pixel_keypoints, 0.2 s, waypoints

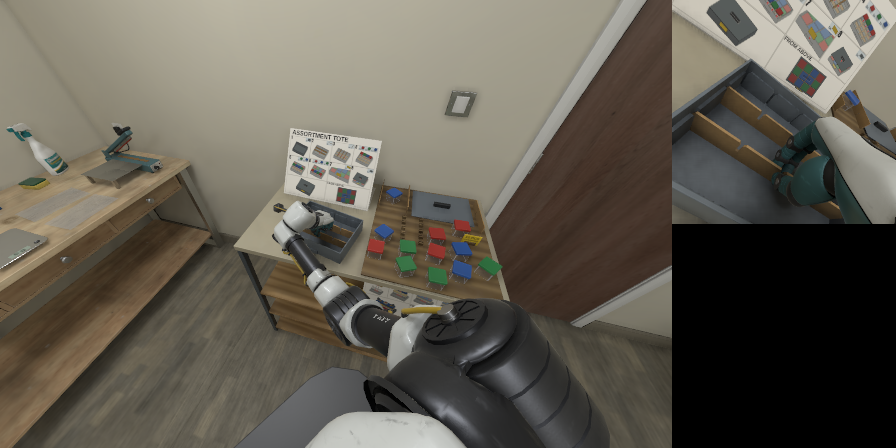R -64 34 864, 3 67 74, 47 -66 58, 0, tips 15 40 124, 23 53 125, 6 53 125, -10 42 56, -22 42 51. Base. Head -40 43. Camera 661, 1 -72 -69

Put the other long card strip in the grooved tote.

R480478501481514501484509501t500498500i500501500m500501500r500500501l500500500 B500500500
